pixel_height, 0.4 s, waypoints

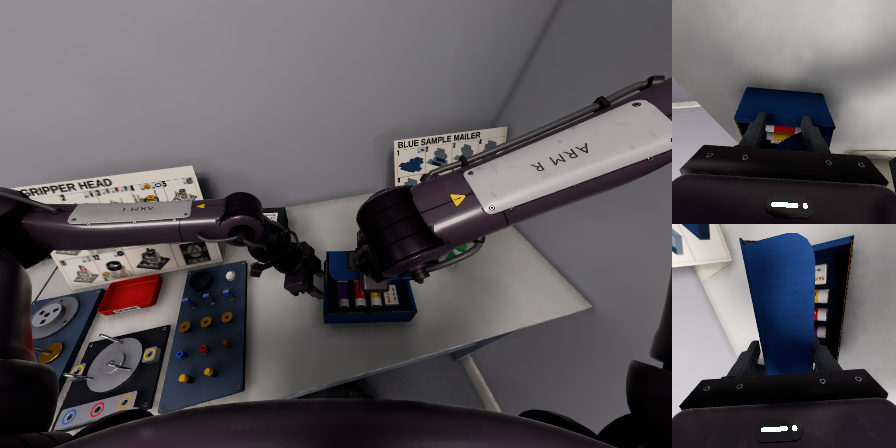R 64 438 263, -2 89 45, 2 45 -89, 70. L -40 541 264, 43 90 1, -2 0 100, 50. Base. Head 0 49. Camera 626, 0 75 66, 100 0 0

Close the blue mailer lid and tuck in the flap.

R364245219508500500479 L319285077500500502501 B500500500 E500500
